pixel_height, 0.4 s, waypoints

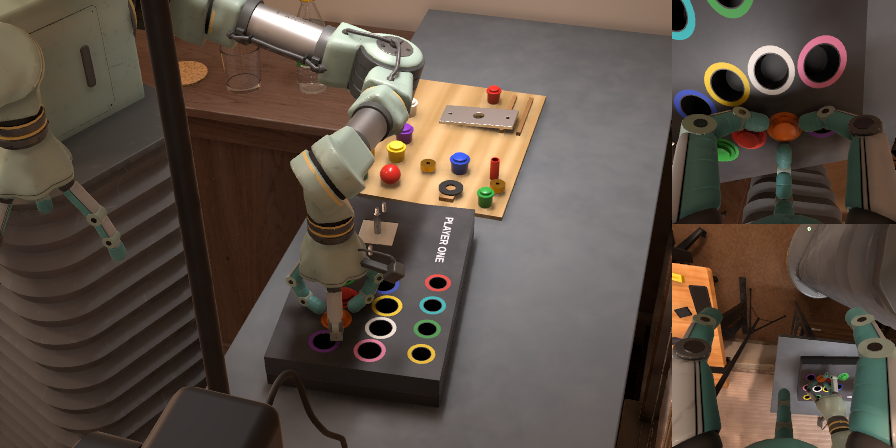R -365 748 942, 0 100 0, 67 0 74, 142, tips 0 -82 147, 71 41 147, -71 41 147. L -43 964 1031, 0 100 0, 1 0 -100, 37, tips 0 26 133, 23 -13 132, -23 -13 133. Base. Camera 1022, -3 61 79, 100 5 0

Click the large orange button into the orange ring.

R050242274500500500500 L335311068500500500486t500493500i493503500m508504500 B500500500
